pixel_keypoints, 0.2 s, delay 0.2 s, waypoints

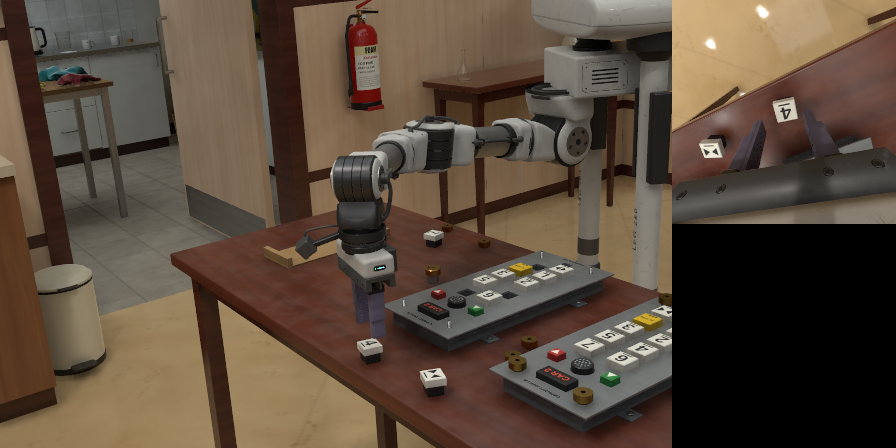R 51 147 1240, 9 94 32, -35 -27 90, 48. Base. Camera 585, -8 -95 -30

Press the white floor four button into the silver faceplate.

R526539502542663502524638502 B500500500
